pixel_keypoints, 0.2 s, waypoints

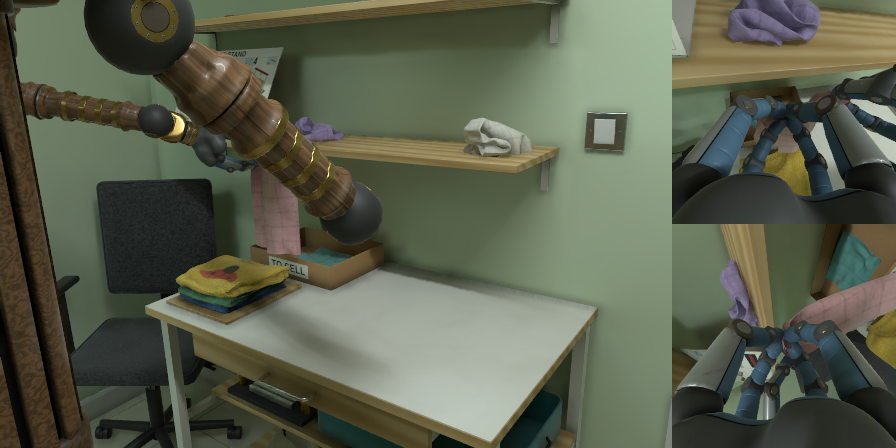R -148 -187 1506, 26 17 95, -84 53 13, 7, tips 0 -12 173, 13 1 174, 1 14 176, -11 -2 173. L -219 -179 1564, 80 26 55, 56 -65 -51, 4, tips 0 13 174, 11 4 173, -2 -10 173, -14 2 175. Base. Camera 617, -4 -96 -28

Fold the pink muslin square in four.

R424362488444383489439389488t500512492i476499484m499474481r521502485 L376377491418393493415399491t500486491i479496485m502521485r525498483 B500500500
